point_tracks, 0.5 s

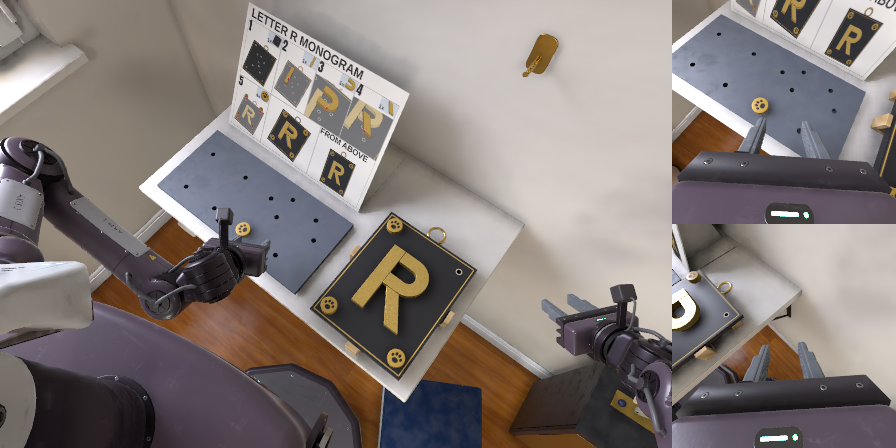R 410 146 812, -12 -26 96, 98 -19 7, 40. L -172 40 908, 14 -21 97, 98 15 -11, 50. Base. Camera 906, -2 -44 -90
0: (606.0, 336.3, 0.698)
1: (544.1, 306.5, 0.810)
2: (575.0, 299.8, 0.815)
10: (229.4, 259.8, 0.792)
11: (267.5, 245.2, 0.905)
12: (234.5, 239.9, 0.912)
base: (0.000, 0.000, 0.000)

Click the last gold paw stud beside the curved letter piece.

0: (606.0, 336.4, 0.697)
1: (544.1, 306.6, 0.810)
2: (575.0, 299.9, 0.814)
10: (215.3, 245.5, 0.808)
11: (249.9, 230.1, 0.923)
12: (216.7, 229.0, 0.926)
